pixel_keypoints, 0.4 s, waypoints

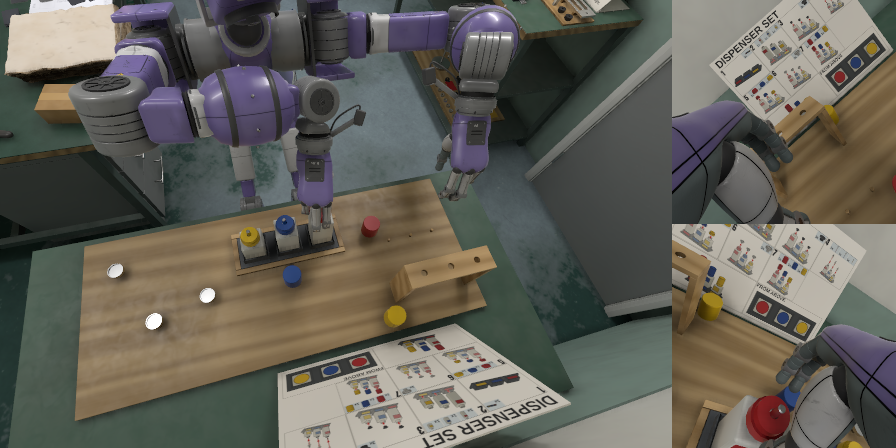R -32 -32 669, -7 42 91, 2 91 -42, 57, tips 14 11 124, 24 83 125, 6 83 126, -10 40 64. L 215 -89 641, -7 43 90, -7 -90 42, 50, tips 15 -14 124, 24 -79 125, 6 -79 125, -10 -40 66. Base. Camera 766, 7 -42 -90

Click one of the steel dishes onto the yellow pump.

R441443409448466426447519422t500500500i500501500m500500500r500501502 L633373500602409502610456498t501500500r500500500 B500500500
